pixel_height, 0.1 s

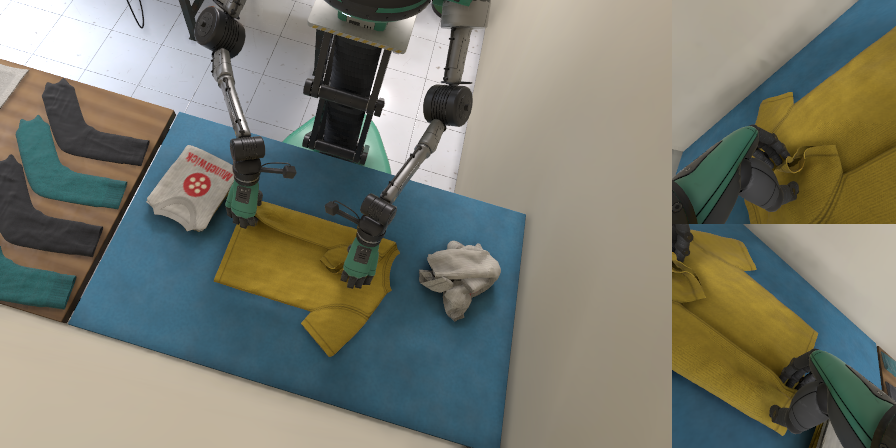R -125 994 403, 7 98 20, -26 21 -94, 31, tips 15 24 125, 21 70 126, 4 69 125, -13 70 122, -28 72 109. L 128 997 256, 2 100 9, 27 -9 96, 32, tips 15 -23 124, 21 -70 125, 4 -71 125, -12 -71 121, -28 -73 109. Base. Camera 1031, 8 93 35, 100 -9 0

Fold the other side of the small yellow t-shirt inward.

R254212038497501502500t500500500i500500500m500500500r500499500l500499500 L349268033497500501499t500500500i500500499r500499500 B500500500
